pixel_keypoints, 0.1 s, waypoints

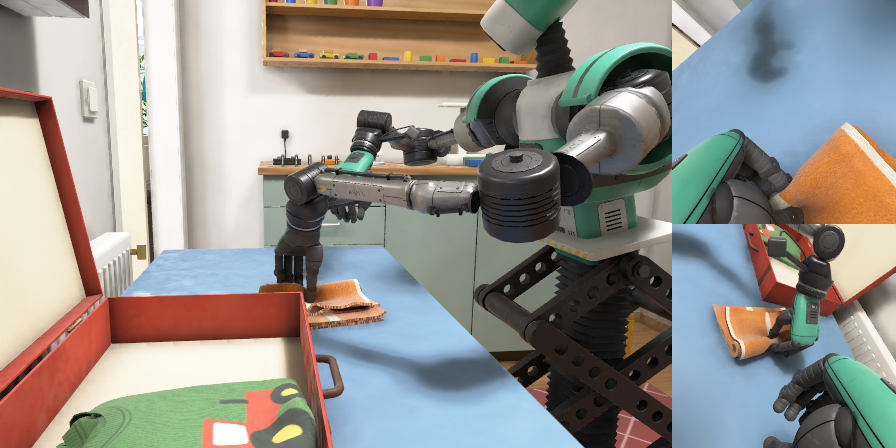R 42 -19 1098, -1 99 16, -53 14 -84, 23, tips 15 28 124, 21 65 125, 4 65 125, -13 66 121, -28 68 109. L -50 128 938, 3 100 1, 25 0 -97, 6, tips 16 -32 124, 21 -53 126, 4 -52 127, -13 -48 122, -28 -49 109. Base. Camera 304, 1 -99 -17

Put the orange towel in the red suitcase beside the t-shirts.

R519400500523483497515487502t500500500i500501500m499501500r500502499l500500500 L470508498473609502471607496t504458479i497526488m502516491r500500500l500500500 B500500500
